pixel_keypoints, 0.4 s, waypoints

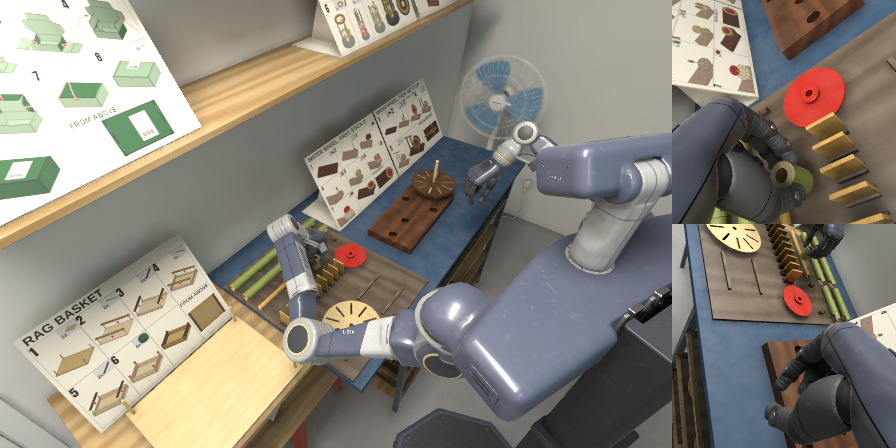R 440 -75 1205, 2 74 67, -97 17 -16, 5, tips 15 32 125, 16 61 125, 6 44 74, -10 40 66, -22 39 60. L -58 107 1196, 2 74 68, -52 59 -62, 19, tips 15 -28 125, 21 -59 126, 4 -63 126, -13 -55 122, -28 -57 109. Base. Camera 990, -2 -74 -67

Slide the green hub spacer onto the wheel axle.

R647415500643462501634464500t500500500i500501500m500500500r500500500l500500500 L522471485520520489523512482t501491498i500505499m500503499r500499500l500500500 B500500500
